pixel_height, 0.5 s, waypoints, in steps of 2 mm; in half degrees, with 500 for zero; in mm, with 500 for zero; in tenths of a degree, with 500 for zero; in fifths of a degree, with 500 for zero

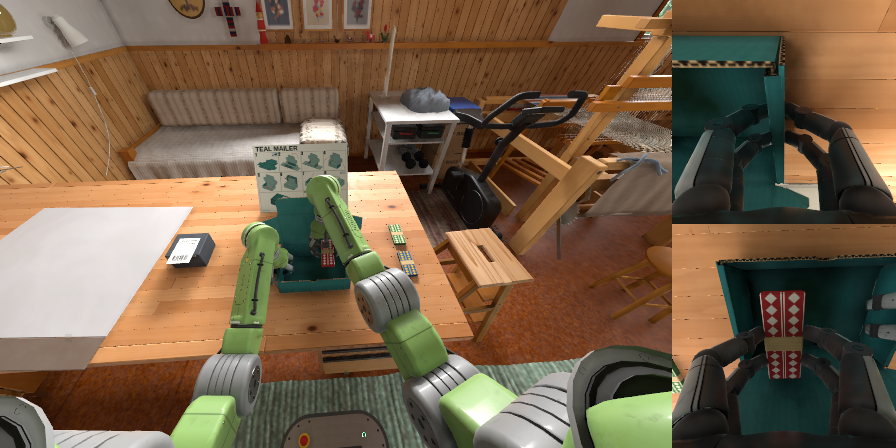R -30 605 481, 1 100 1, -100 1 -6, 37, tips 18 -27 145, 18 26 145, -18 26 145, -18 -27 145. L -200 680 458, -1 96 29, -100 0 -4, 3, tips 19 5 144, 18 -14 142, -18 -13 143, -18 6 143. Base. Head -4 45. Camera 1573, 0 71 71, 100 0 0

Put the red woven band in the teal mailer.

R319262446500500501485t500525490i500466485m500467486r500534485 L280268442499500500497t500481488i500525487m500529485r500470481 B500500500
